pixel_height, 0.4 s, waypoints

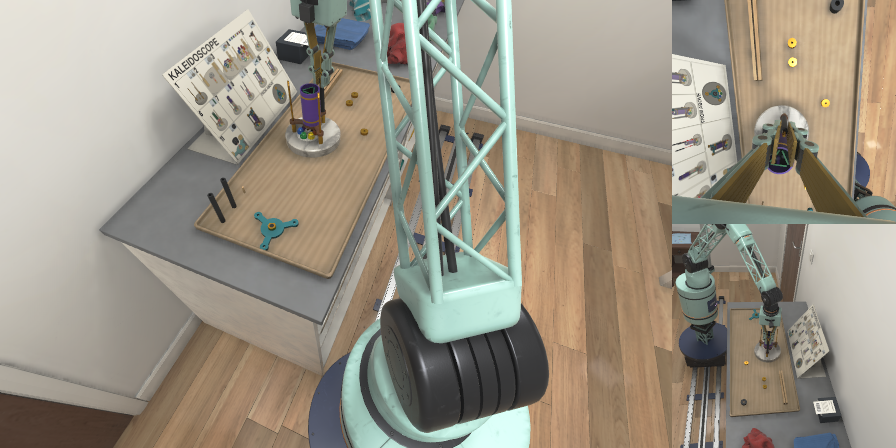R -43 524 896, 0 100 0, 84 0 -54, 13. Base. Camera 718, 0 82 58, 100 0 0

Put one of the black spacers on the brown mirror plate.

R320076193500500500515 B500500500
